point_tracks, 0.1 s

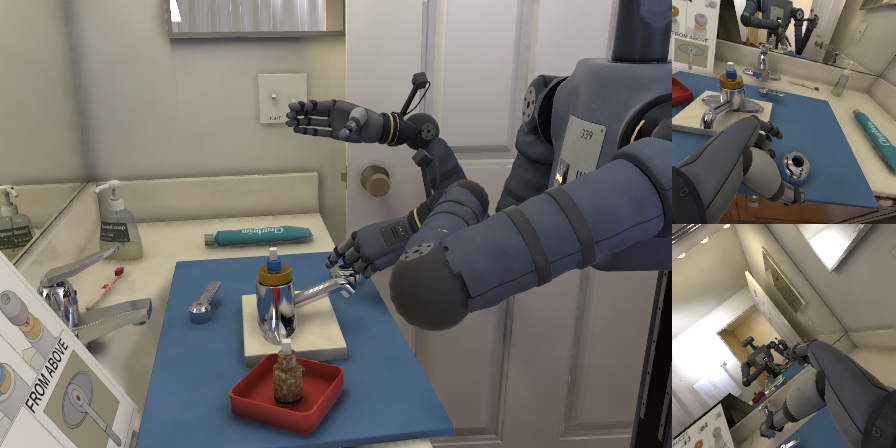R -30 -181 1094, -60 30 -74, -77 -46 44, 96, tips 15 -12 123, 21 106 124, 4 106 125, -13 107 122, -28 104 102. L 34 58 1072, -35 44 82, 87 -16 46, 57, tips 15 3 124, 15 -95 125, 6 -44 74, -10 -40 66, -22 -39 59. Base. Camera 453, -1 -95 -31
0: (356.7, 109.8, 1.183)
1: (343.3, 133.8, 1.068)
2: (293.5, 108.7, 1.120)
3: (0.015, -0.012, 0.123)
4: (0.021, 0.106, 0.124)
5: (0.004, 0.106, 0.125)
6: (-0.013, 0.107, 0.122)
7: (-0.028, 0.104, 0.102)
10: (383.7, 226.2, 0.973)
11: (373.7, 252.5, 1.089)
12: (335.5, 260.8, 1.054)
13: (0.015, 0.003, 0.124)
14: (0.015, -0.095, 0.125)
15: (0.006, -0.044, 0.074)
16: (-0.010, -0.040, 0.066)
17: (-0.022, -0.039, 0.059)
base: (0.000, 0.000, 0.000)

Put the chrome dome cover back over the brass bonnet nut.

0: (356.7, 109.8, 1.183)
1: (343.2, 133.8, 1.068)
2: (293.4, 108.7, 1.119)
10: (383.8, 226.8, 0.972)
11: (373.6, 252.7, 1.089)
12: (335.3, 260.9, 1.054)
13: (0.015, 0.002, 0.125)
14: (0.015, -0.096, 0.125)
16: (-0.010, -0.040, 0.065)
17: (-0.021, -0.039, 0.059)
